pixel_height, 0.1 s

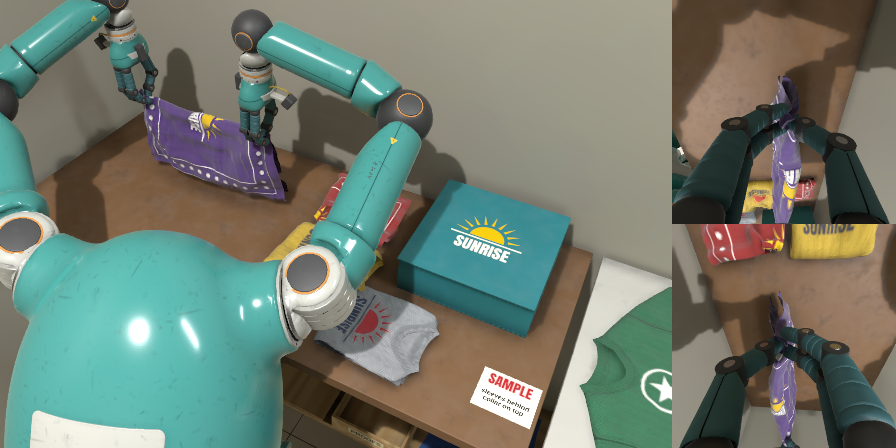R -147 693 1013, -2 99 12, -48 9 -87, 0, tips 0 -8 146, 12 5 147, -12 4 147. L -419 695 1167, 5 100 7, 49 -9 87, 0, tips 0 10 146, 12 -2 146, -12 -2 147. Base. Camera 897, 0 68 74, 100 0 0

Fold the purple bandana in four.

R261131211501499500500t500515493i500489495m500488494 L143092209501499500500t500486493i500511495m500511494
